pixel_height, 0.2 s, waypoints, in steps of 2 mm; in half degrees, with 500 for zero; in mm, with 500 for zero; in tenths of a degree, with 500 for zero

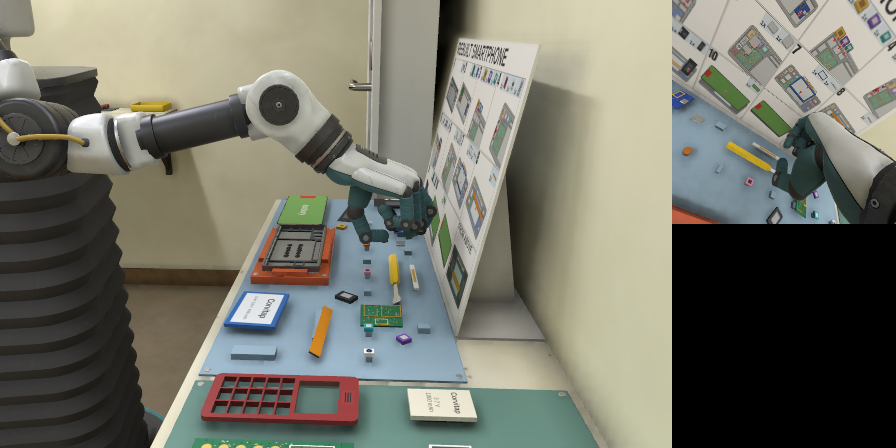R 77 252 634, 19 98 -2, 98 -19 -6, 8, tips 17 30 106, 18 63 108, 6 43 74, -10 40 66, -22 39 60. Base. Camera 1132, 0 34 94, 100 0 0

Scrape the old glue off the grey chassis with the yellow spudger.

R396263426500500498499t500500500i499499499m500500501r500500500l500500501 B500500500
